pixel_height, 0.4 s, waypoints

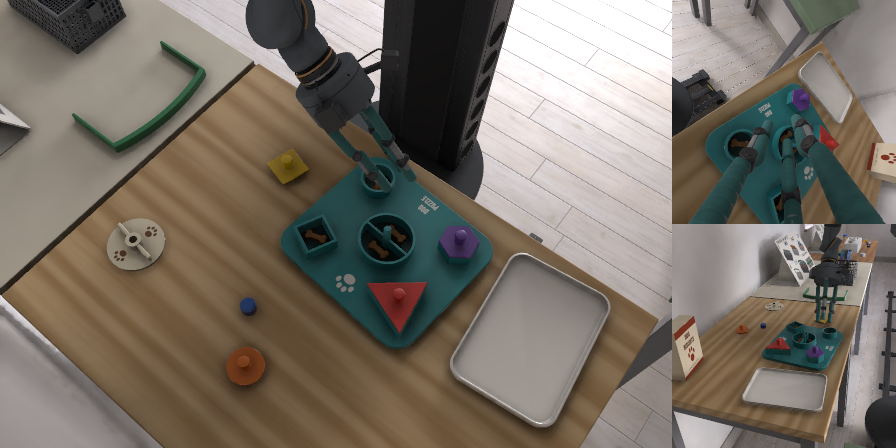R 74 881 559, 55 75 -36, 64 -66 -40, 35. Camera 996, -2 88 47, 100 2 0

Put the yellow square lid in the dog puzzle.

R380166113500549500500
